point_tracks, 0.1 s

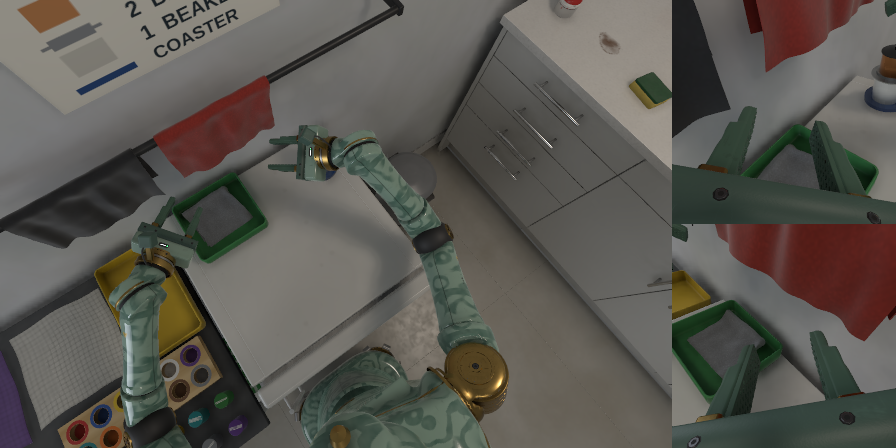R -135 -155 789, -89 -8 45, 6 -100 -5, 45. L -327 -33 765, 16 -81 57, 89 36 27, 48. Base. Camera 1795, 0 -31 -95
0: (321.2, 152.8, 0.735)
1: (273.7, 168.2, 0.791)
2: (275.2, 138.8, 0.788)
10: (159.2, 255.1, 0.696)
11: (199.2, 213.3, 0.774)
12: (167.7, 201.6, 0.756)
base: (0.000, 0.000, 0.000)

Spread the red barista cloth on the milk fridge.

0: (327.0, 144.5, 0.740)
1: (276.5, 160.2, 0.786)
2: (279.6, 131.6, 0.790)
10: (157.0, 252.1, 0.699)
11: (198.0, 207.9, 0.765)
12: (166.2, 197.5, 0.753)
